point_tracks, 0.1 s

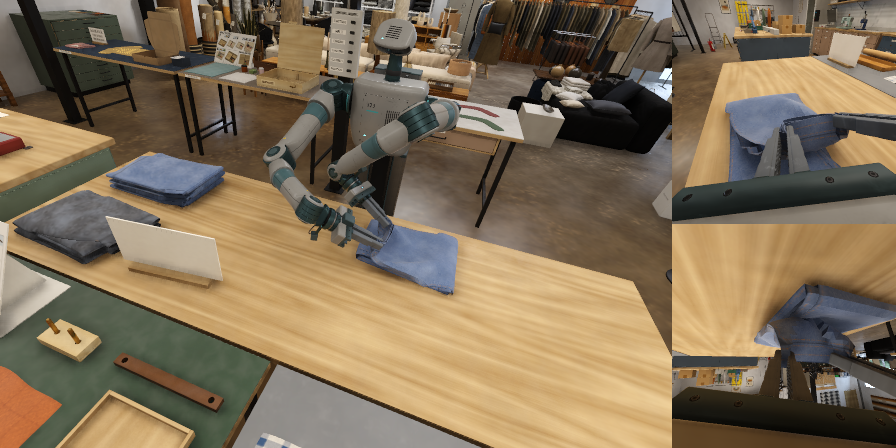R 138 63 1068, 84 41 34, 7 -72 69, 10. L 180 -5 1162, 65 75 -11, -54 36 -76, 11. Base. Camera 1617, 8 -79 -61
0: (346.6, 227.4, 1.026)
1: (377.0, 245.8, 1.057)
2: (376.9, 238.8, 1.078)
10: (363.1, 196.9, 1.175)
11: (383.4, 223.3, 1.150)
12: (387.1, 220.2, 1.173)
base: (0.000, 0.000, 0.000)

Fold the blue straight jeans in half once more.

0: (338.8, 232.8, 1.050)
1: (370.4, 248.9, 1.075)
2: (370.3, 242.5, 1.095)
10: (356.2, 201.7, 1.200)
11: (377.2, 226.3, 1.170)
12: (380.8, 223.5, 1.190)
